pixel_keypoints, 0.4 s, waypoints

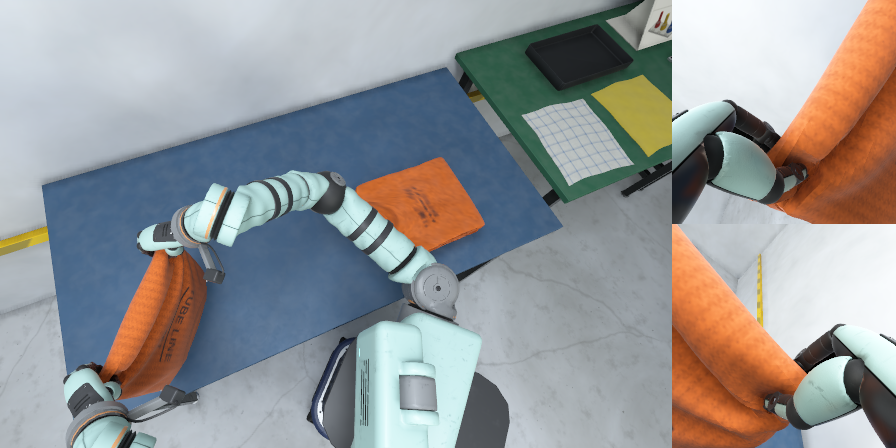R -303 54 628, -28 39 88, -96 -13 -25, 4, tips 12 34 103, 14 50 105, 4 50 105. L -349 239 542, -24 27 93, 79 62 2, 2, tips 17 -35 102, 16 -51 105, 3 -49 104. Base. Camera 1821, 6 -41 -91

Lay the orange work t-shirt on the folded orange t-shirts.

R323545466340574473329571477t505525487i503482492m500491496 L211789468260763477252750479t499479489i500520491m501506497 B500500500
